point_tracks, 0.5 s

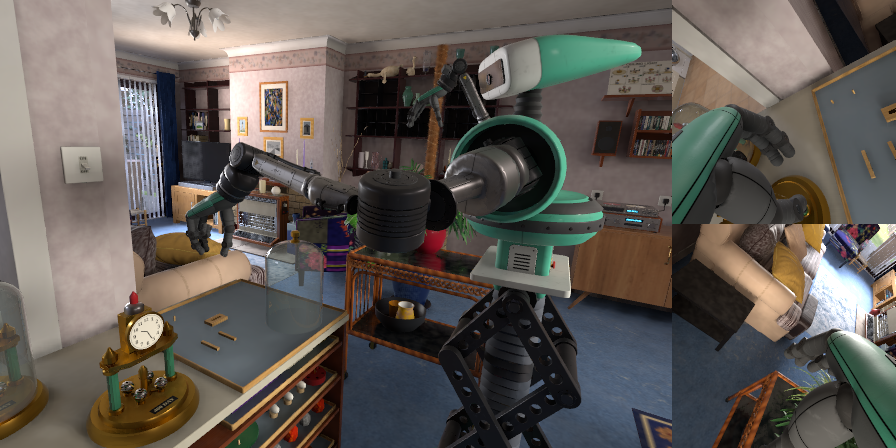R 328 -371 1368, -3 97 23, -85 -14 50, 96, tips 15 -12 123, 21 106 124, 4 106 125, -13 107 122, -28 104 102. L -263 53 795, -4 97 22, 95 11 -30, 36, tips 14 -21 124, 23 -73 125, 7 -72 125, -10 -40 66, -21 -39 60. Base. Camera 1332, 4 -97 -22
0: (426.4, 88.4, 1.340)
1: (439.3, 122.8, 1.339)
2: (408.8, 122.6, 1.397)
3: (0.015, -0.012, 0.123)
4: (0.021, 0.106, 0.124)
5: (0.004, 0.106, 0.125)
6: (-0.013, 0.107, 0.122)
7: (-0.028, 0.104, 0.102)
10: (210.8, 192.3, 0.768)
11: (223.9, 249.4, 0.786)
12: (201.8, 246.0, 0.803)
13: (0.014, -0.021, 0.124)
14: (0.023, -0.073, 0.125)
15: (0.007, -0.072, 0.125)
16: (-0.010, -0.040, 0.066)
17: (-0.021, -0.039, 0.060)
base: (0.000, 0.000, 0.000)

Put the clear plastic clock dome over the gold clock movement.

10: (254.2, 184.3, 0.865)
11: (265.5, 235.2, 0.884)
12: (244.6, 232.7, 0.900)
13: (0.015, -0.021, 0.124)
15: (0.007, -0.073, 0.125)
17: (-0.021, -0.039, 0.059)
